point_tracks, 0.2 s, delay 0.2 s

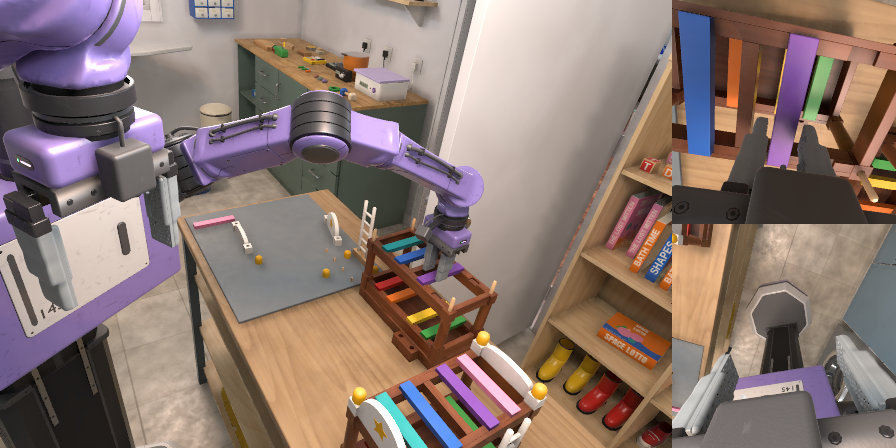R -190 29 383, -10 84 54, -49 43 -76, 94. L 221 101 979, -10 84 54, 52 51 -69, 31. Base. Camera 793, 10 -84 -54
0: (87.4, 124.2, 0.318)
1: (167.1, 227.8, 0.426)
2: (51.5, 292.8, 0.340)
10: (447.3, 223.4, 0.914)
11: (442.5, 275.4, 0.961)
12: (427.1, 262.1, 0.996)
base: (0.000, 0.000, 0.000)

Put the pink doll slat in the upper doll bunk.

0: (86.3, 124.0, 0.318)
1: (166.4, 227.7, 0.426)
2: (50.6, 292.6, 0.339)
10: (408.9, 212.4, 0.910)
11: (407.2, 266.5, 0.953)
12: (390.5, 251.3, 0.995)
